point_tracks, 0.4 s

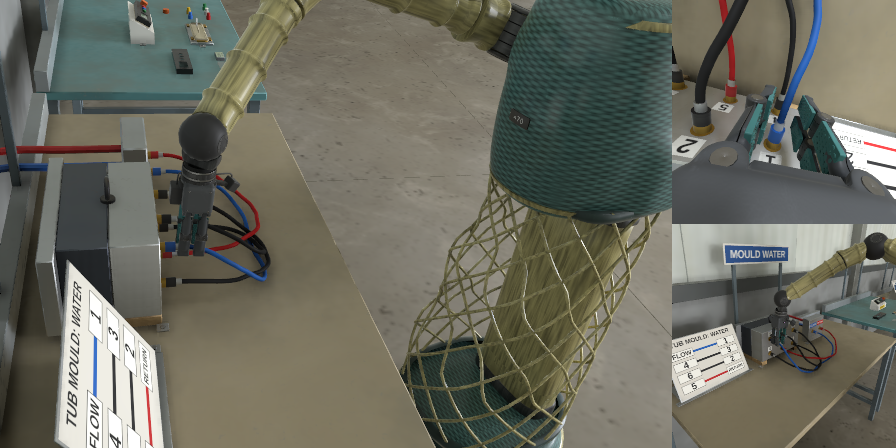R -289 35 1286, -22 83 51, 27 56 -79, 32. Camera 925, 12 -83 -54
0: (195.8, 188.6, 1.225)
1: (188.2, 233.0, 1.307)
2: (190.7, 248.1, 1.266)

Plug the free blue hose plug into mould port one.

0: (199.9, 177.8, 1.214)
1: (192.0, 223.3, 1.296)
2: (194.6, 238.2, 1.256)
